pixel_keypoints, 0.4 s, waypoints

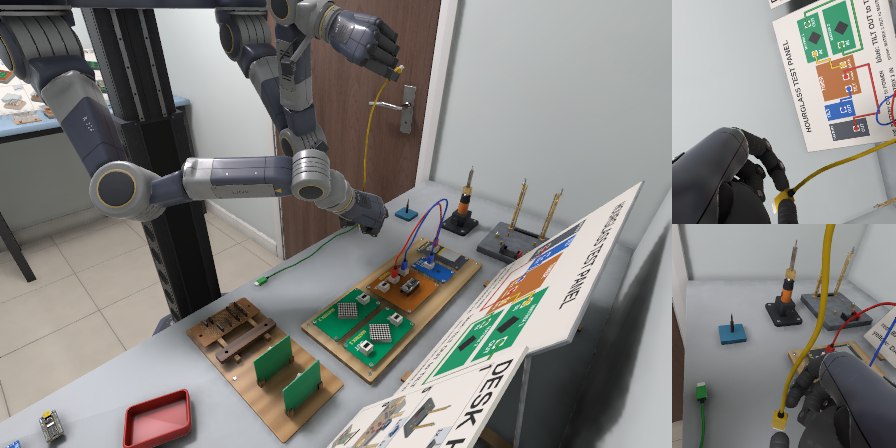R 56 3 793, -5 52 85, 99 -9 12, 13, tips 17 27 106, 17 67 108, 6 44 74, -10 40 66, -22 39 59. L 111 -271 638, 86 32 41, -20 -52 83, 2, tips 19 -34 106, 20 -58 108, 6 -45 62, -10 -43 55, -22 -42 51. Base. Camera 491, 1 -85 -53

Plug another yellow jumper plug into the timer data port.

R531451506519500506530498505t500504500i501493500m500500499r500500500l500500500 L504223497558275495561277502t501491495i500509495m500500500r500499500l501500501 B500500500
